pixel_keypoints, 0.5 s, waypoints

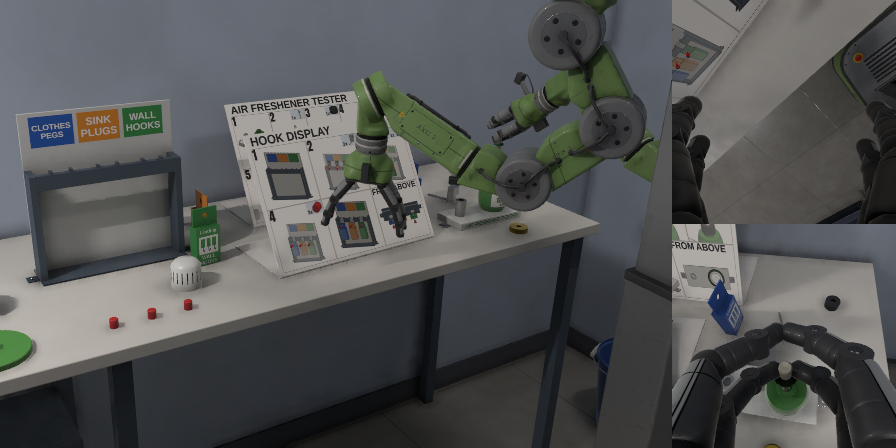R 391 -225 1863, -54 35 77, 74 -23 63, 0, tips 18 -6 145, 18 5 145, -18 12 146, -18 -10 146. L 56 -5 1505, -7 90 43, 97 15 -17, 126, tips 18 74 147, 18 -74 147, -18 -74 147, -18 74 147. Base. Camera 691, 3 -93 -37

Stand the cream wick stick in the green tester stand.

R692362511t500511495i500484491m500481491r500519491 L532410500564503500491487500 B500500500
